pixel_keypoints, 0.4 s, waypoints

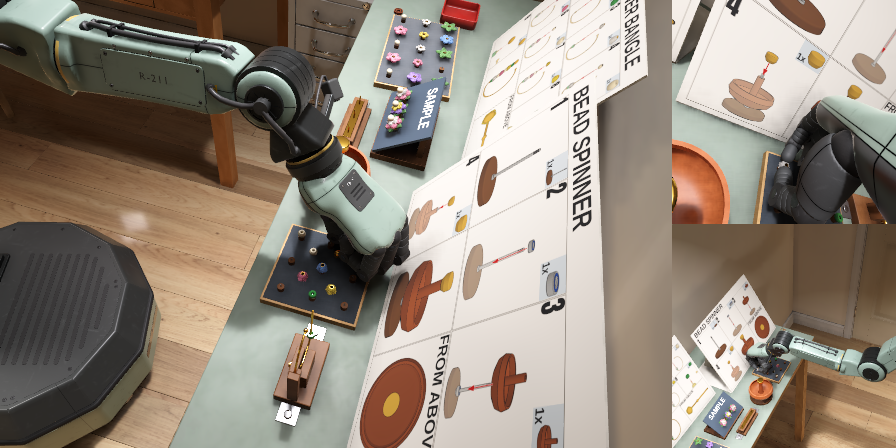R 33 42 701, -8 60 80, 84 48 -27, 0, tips 22 42 128, 25 68 130, 8 52 88, -14 48 78. Camera 598, 8 -60 -80

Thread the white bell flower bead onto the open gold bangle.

R536451484t501504498i501496498m500500494r500500495
